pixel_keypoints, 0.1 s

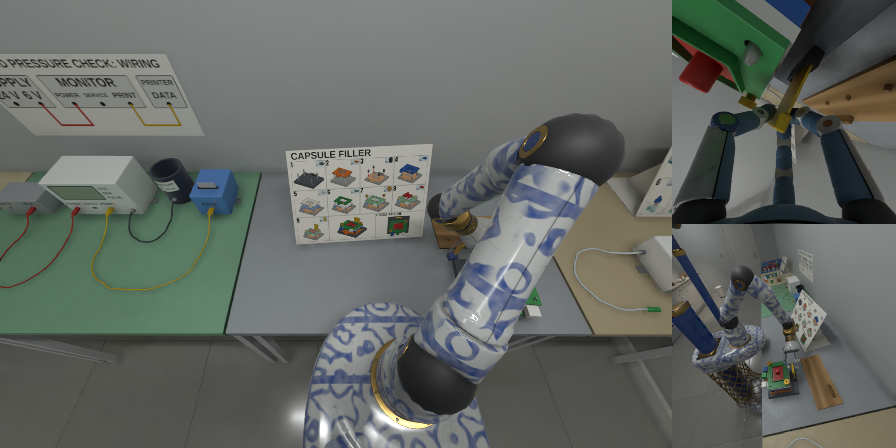R 461 68 749, 80 43 43, 9 -78 61, 7, tips 0 -19 147, 7 4 146, -6 4 146. Base. Head 0 55. Camera 751, 0 -57 -82

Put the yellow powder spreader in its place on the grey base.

R636508500660538504658530497t500505496i498496497m501496497 B500500500
